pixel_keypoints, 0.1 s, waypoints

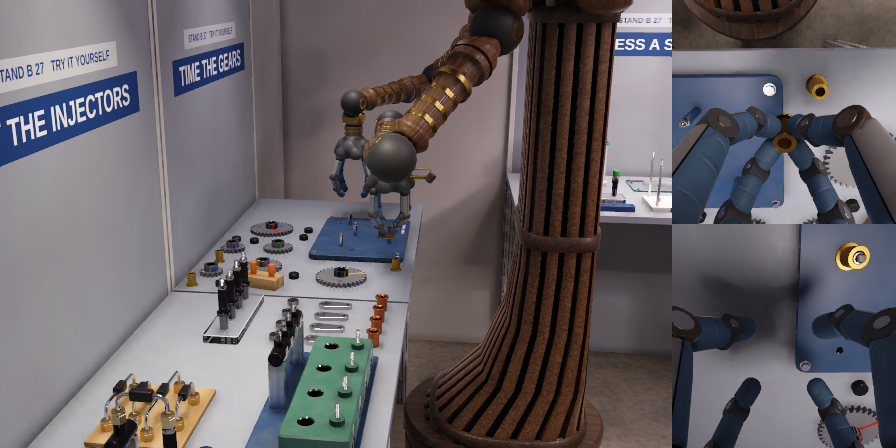R 59 -112 2576, 1 96 28, -80 18 -57, 79, tips 0 -49 179, 49 0 179, 0 49 179, -49 0 179. L 148 10 2178, 1 96 28, 59 22 -77, 14, tips 0 17 177, 17 -1 177, -1 -17 176, -17 0 177. Base. Camera 742, 0 -96 -29

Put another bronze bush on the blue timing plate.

R510391509523441510497449508t500500500i501500500m500501500r500500500 L553438511554501514550499509t500477486i467501476m500532478r533500477 B500500500
